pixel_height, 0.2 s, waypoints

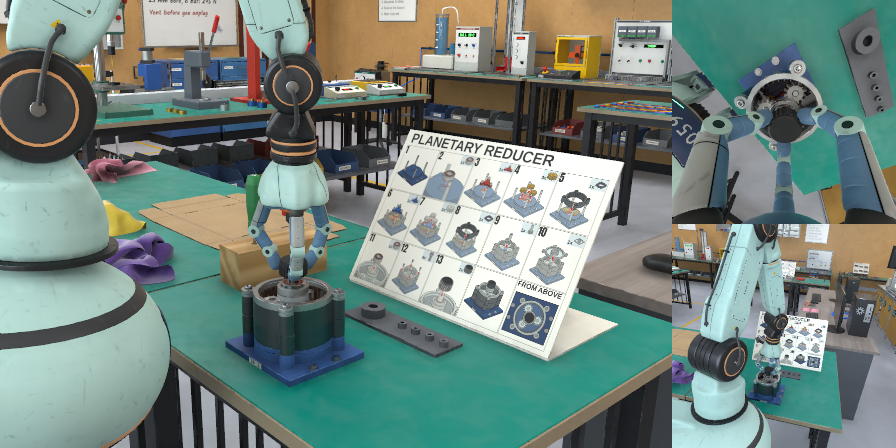R -59 318 920, -3 100 9, 94 6 -34, 33, tips 0 -23 145, 22 13 146, -21 12 145. Base. Camera 452, 0 27 96, 100 0 0

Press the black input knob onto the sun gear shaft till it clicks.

R292265132501500500485t500526486i466481477m532481477 B500500500
